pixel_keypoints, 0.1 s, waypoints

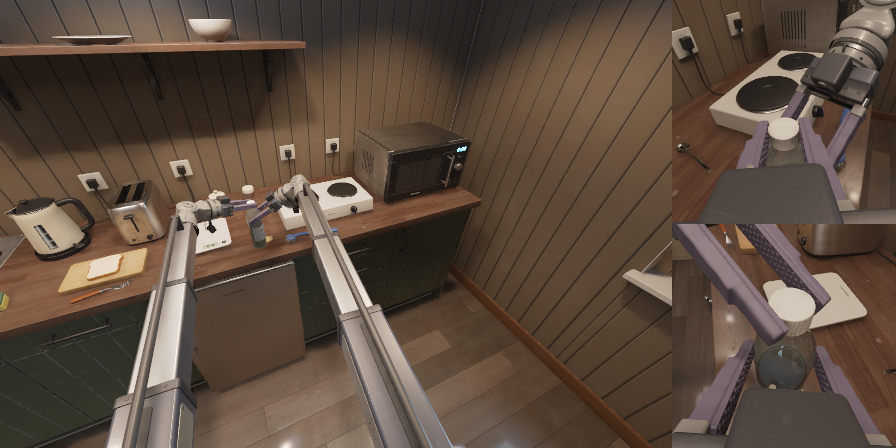R -331 -30 1068, -82 50 29, -8 -59 80, 58. L -333 -80 1031, 61 -19 77, 77 39 -51, 28. Camera 1675, 0 -80 -60

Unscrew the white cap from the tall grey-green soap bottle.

R440464500416495505419480496 L394479484417469510413468492
